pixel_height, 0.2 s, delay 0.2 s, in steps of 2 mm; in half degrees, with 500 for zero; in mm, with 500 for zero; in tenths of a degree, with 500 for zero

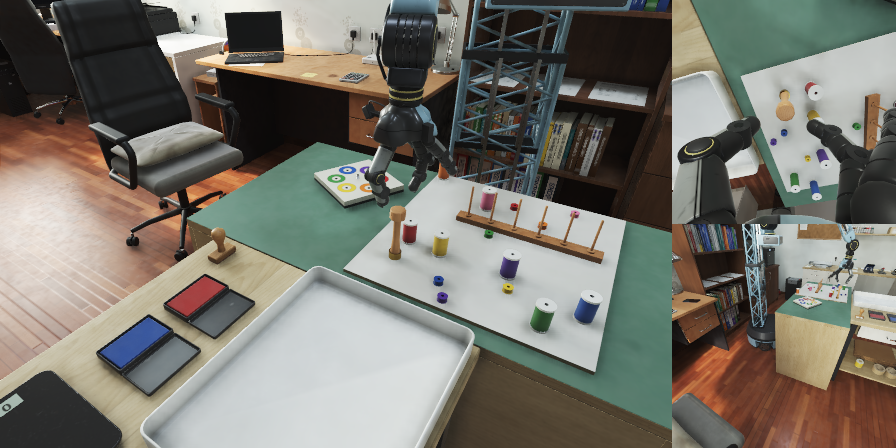R 120 426 762, 0 100 0, 78 -1 62, 63, tips 0 -45 176, 30 125 157, 0 42 178, -30 125 157. Base. Camera 1390, -1 56 83, 100 2 0

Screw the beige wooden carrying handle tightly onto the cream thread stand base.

R398190479500500500499t500499499i500500500m500500499r500500500 B500500500
